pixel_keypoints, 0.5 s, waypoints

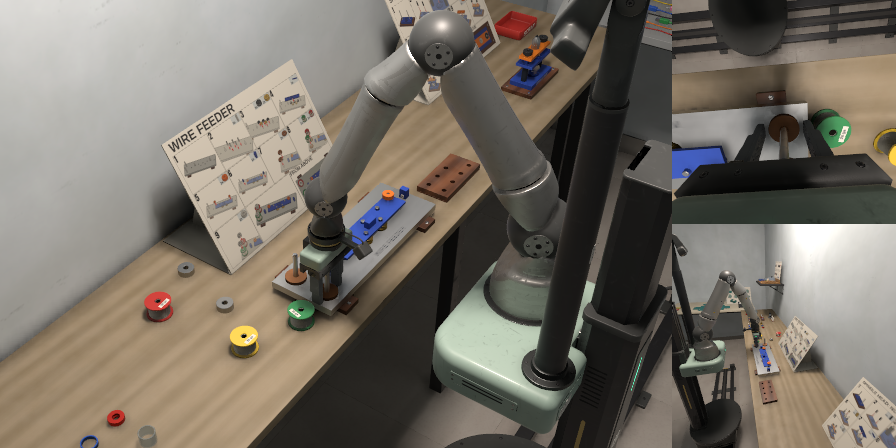R -17 125 1688, 0 78 63, -57 52 -64, 54. Base. Camera 1201, 0 -78 -63

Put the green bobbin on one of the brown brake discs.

R489494479
